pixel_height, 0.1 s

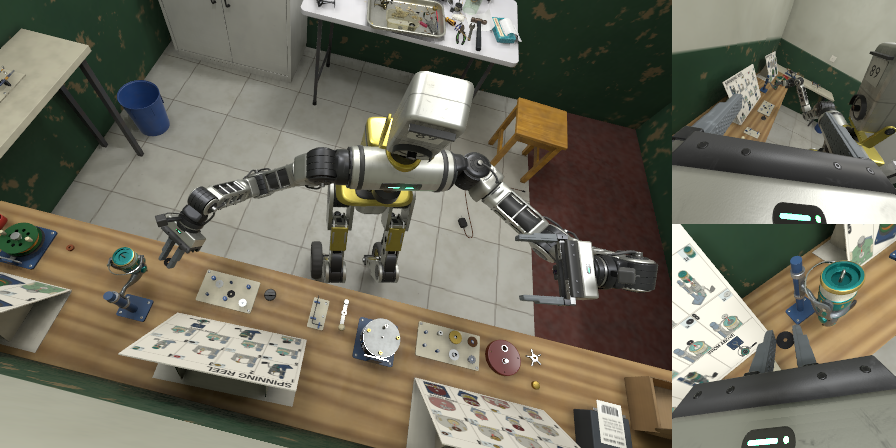R -372 959 334, -51 62 -60, -76 1 65, 25. L 449 615 226, -98 15 8, 5 -19 98, 110. Base. Camera 1161, 10 89 44, 99 -11 0

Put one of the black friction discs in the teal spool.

R146254226499508501497 B500500500
